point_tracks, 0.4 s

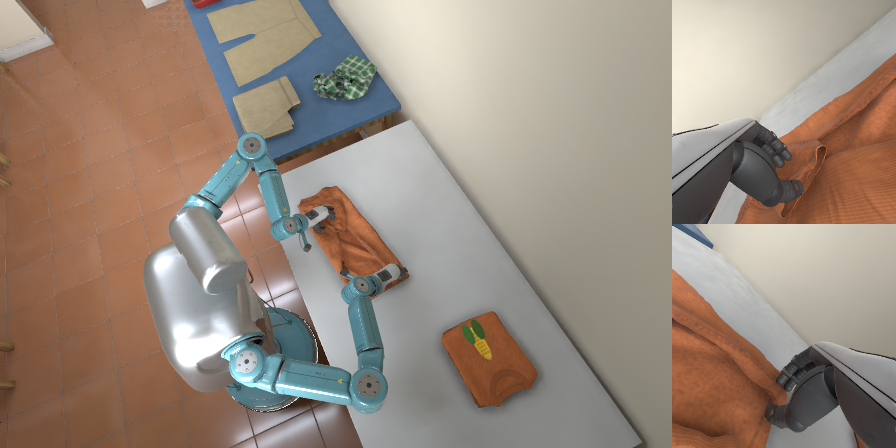R 190 185 1340, 30 33 90, 78 -62 -3, 31, tips 15 24 124, 21 70 125, 4 70 125. L -33 -3 1451, 29 27 92, -64 77 -3, 31, tips 15 -24 124, 21 -70 126, 4 -70 125. Base. Camera 2118, -12 -45 -88
0: (384.8, 269.9, 1.232)
1: (385.4, 282.7, 1.341)
2: (397.5, 273.3, 1.339)
3: (0.015, 0.024, 0.124)
4: (0.021, 0.070, 0.125)
5: (0.004, 0.070, 0.125)
10: (315.0, 212.2, 1.341)
11: (321.6, 227.4, 1.450)
12: (330.4, 216.7, 1.452)
13: (0.015, -0.024, 0.124)
14: (0.021, -0.070, 0.126)
15: (0.004, -0.070, 0.125)
base: (0.000, 0.000, 0.000)

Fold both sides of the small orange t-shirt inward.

0: (385.3, 269.0, 1.227)
1: (385.4, 282.0, 1.335)
2: (397.5, 272.7, 1.334)
3: (0.015, 0.023, 0.124)
10: (315.1, 211.1, 1.336)
11: (321.3, 226.7, 1.445)
12: (330.4, 216.0, 1.447)
14: (0.021, -0.070, 0.125)
